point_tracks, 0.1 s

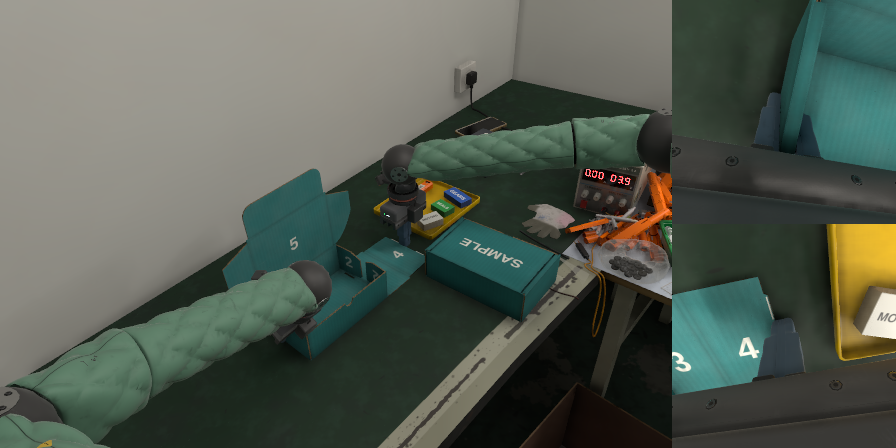R 164 39 1270, 10 80 59, 71 -47 52, 0. L -101 217 1058, -24 54 81, 70 -48 53, 9. Base. Camera 1557, -10 -80 -59
0: (402.1, 197.7, 1.200)
1: (400.8, 241.4, 1.265)
2: (406.2, 237.4, 1.276)
10: (295.3, 307.1, 0.962)
11: (289.7, 327.7, 1.066)
12: (278.7, 336.3, 1.050)
base: (0.000, 0.000, 0.000)

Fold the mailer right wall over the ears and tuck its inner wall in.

0: (400.8, 198.7, 1.198)
1: (399.5, 242.5, 1.263)
2: (404.9, 238.4, 1.274)
10: (297.0, 310.9, 0.966)
11: (289.8, 330.2, 1.070)
12: (279.4, 338.4, 1.055)
